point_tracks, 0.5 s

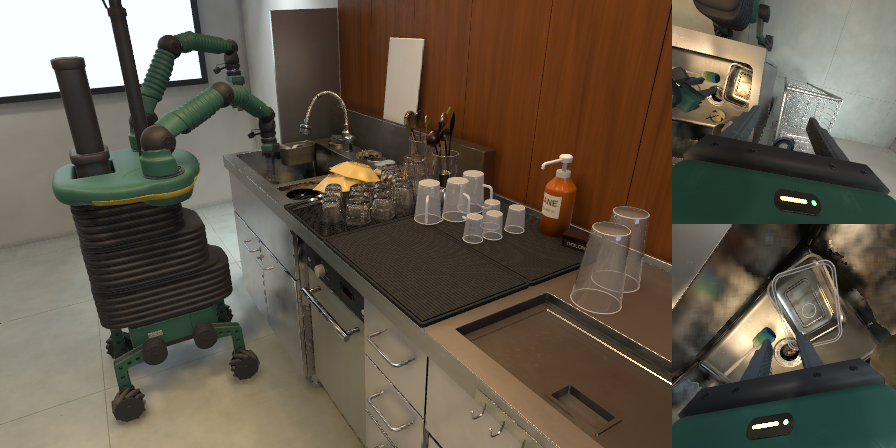R -287 -223 2101, 3 92 40, 5 -40 91, 41. L -462 -549 2211, 4 91 41, -45 -34 82, 80. Base. Camera 835, -4 -91 -41
0: (268.2, 146.5, 2.053)
1: (269.4, 175.0, 2.073)
2: (271.8, 170.9, 2.129)
10: (233.2, 79.4, 2.163)
11: (233.6, 104.4, 2.253)
12: (239.6, 107.4, 2.170)
base: (0.000, 0.000, 0.000)

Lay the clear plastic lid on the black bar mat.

0: (268.8, 150.9, 2.061)
1: (270.1, 179.3, 2.082)
2: (272.5, 174.9, 2.137)
10: (232.8, 80.0, 2.165)
11: (233.2, 105.0, 2.255)
12: (239.2, 108.1, 2.172)
